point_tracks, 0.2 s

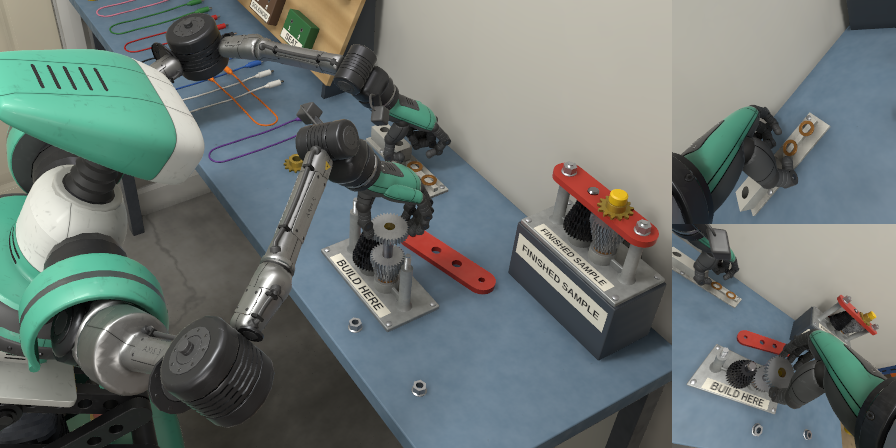R 78 -1 1286, 1 73 68, 90 -30 31, 48, tips 14 14 124, 21 77 125, 4 78 126, -12 71 122, -28 73 109. L 140 -114 1568, 2 74 67, -98 14 -13, 23, tips 16 -21 106, 17 -74 107, 6 -44 74, -10 -40 66, -22 -39 60. Base. Camera 1001, 1 -74 -67
0: (391.4, 158.0, 1.204)
1: (367.6, 229.0, 1.276)
2: (408.8, 215.3, 1.297)
3: (0.014, 0.014, 0.124)
4: (0.021, 0.077, 0.125)
5: (0.004, 0.078, 0.126)
6: (-0.012, 0.071, 0.122)
7: (-0.028, 0.073, 0.109)
10: (416.6, 103.7, 1.487)
11: (401.9, 161.0, 1.565)
12: (425.3, 157.9, 1.571)
13: (0.016, -0.021, 0.106)
14: (0.017, -0.074, 0.107)
15: (0.006, -0.044, 0.074)
16: (-0.010, -0.040, 0.066)
17: (-0.022, -0.039, 0.060)
base: (0.000, 0.000, 0.000)

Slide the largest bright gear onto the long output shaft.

0: (390.9, 159.7, 1.207)
1: (371.5, 229.1, 1.280)
2: (403.8, 218.3, 1.297)
3: (0.016, 0.029, 0.122)
4: (0.020, 0.069, 0.124)
5: (0.004, 0.071, 0.124)
7: (-0.028, 0.072, 0.109)
10: (416.5, 103.6, 1.487)
11: (401.8, 161.0, 1.565)
12: (425.1, 157.9, 1.571)
14: (0.017, -0.073, 0.107)
15: (0.006, -0.044, 0.075)
17: (-0.021, -0.039, 0.060)
